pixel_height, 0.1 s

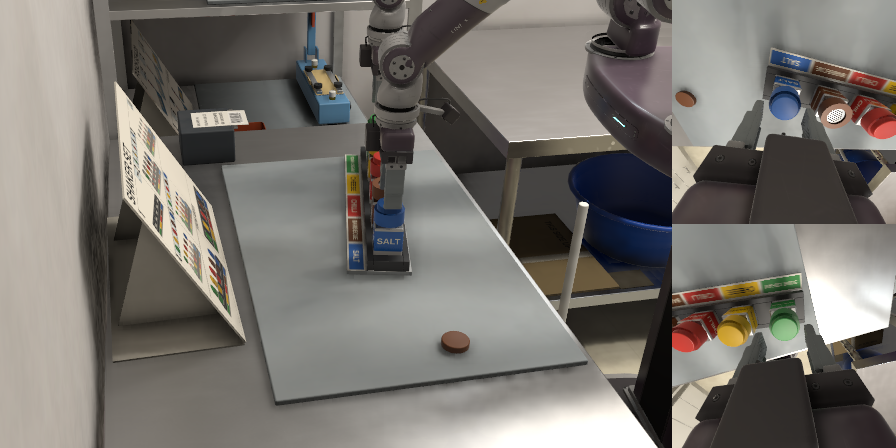R 104 642 1571, -1 100 -1, -4 1 100, 56. L 105 652 1218, -1 100 0, -5 0 100, 56. Base. Camera 796, 1 51 86, 100 -2 0

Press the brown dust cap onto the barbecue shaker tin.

R380102154500500500500 L401192161501500500500 B500500500
